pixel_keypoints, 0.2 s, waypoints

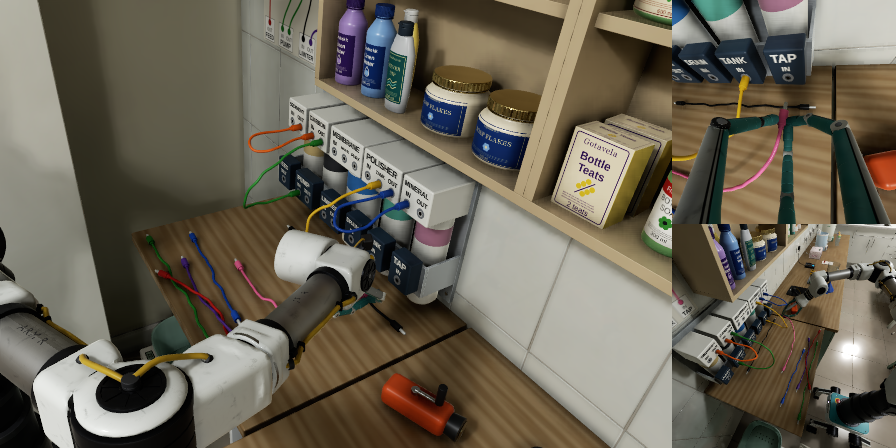R 56 143 1034, 34 32 88, 23 88 -41, 8, tips 0 -15 198, 7 5 197, 1 7 194. Base. Camera 780, 8 -84 -54

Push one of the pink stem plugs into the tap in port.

R524582511537586514542612512t500522492i477486488m514484491 B500500500
